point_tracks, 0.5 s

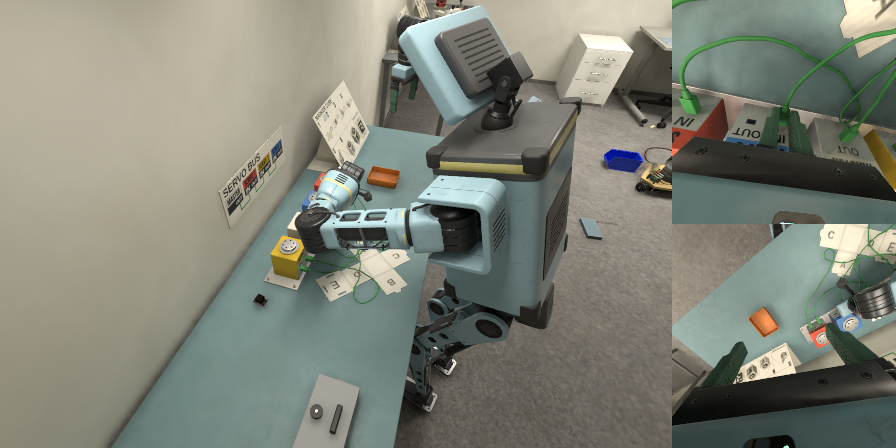R 218 -397 1110, 0 72 69, -62 54 -57, 110. L -3 -27 1264, -25 65 72, -31 65 -69, 14. Base. Camera 914, 0 -73 -69
0: (407.4, 62.1, 1.027)
1: (411.6, 94.3, 1.147)
2: (391.4, 107.8, 1.073)
10: (342.9, 192.5, 1.178)
11: (332.8, 218.5, 1.252)
12: (335.7, 212.7, 1.276)
base: (0.000, 0.000, 0.000)

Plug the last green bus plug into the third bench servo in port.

0: (407.3, 62.0, 1.028)
1: (411.6, 94.3, 1.147)
2: (391.4, 107.7, 1.073)
10: (338.6, 191.6, 1.183)
11: (329.3, 216.4, 1.262)
12: (331.1, 213.0, 1.276)
